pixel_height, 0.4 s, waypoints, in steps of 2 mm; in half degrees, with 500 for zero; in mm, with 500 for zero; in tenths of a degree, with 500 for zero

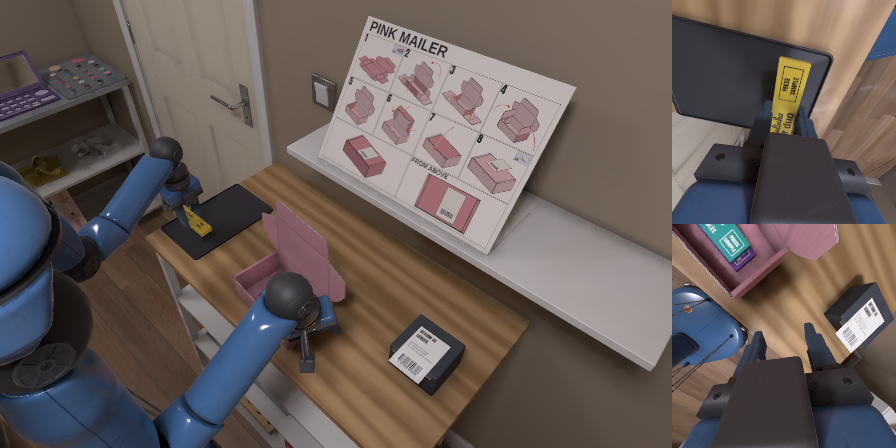R -35 801 522, 18 93 31, 94 -25 21, 56. L -399 885 942, 4 100 4, -68 6 -73, 33. Base. Camera 1808, 0 70 72, 100 0 0

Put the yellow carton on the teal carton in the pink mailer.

R319332504 L221233480506511494492
